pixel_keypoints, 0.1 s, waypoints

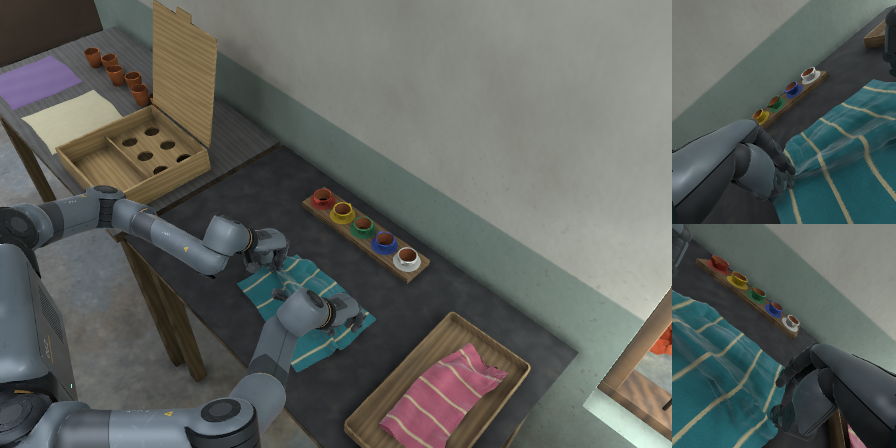R 5 231 1265, 2 66 75, 73 -52 44, 26, tips 16 26 122, 25 68 127, 6 67 126, -14 68 122. L -146 103 1377, 4 66 75, -73 53 -43, 0, tips 15 -37 124, 23 -47 124, 6 -47 124, -13 -47 121. Base. Camera 1945, 0 -68 -73

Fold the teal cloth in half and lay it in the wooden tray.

R499608502489666497511638506t499488501i501513499m500512499r499508499 L434514500t508457476i498523487m500512493r499499500 B500500500
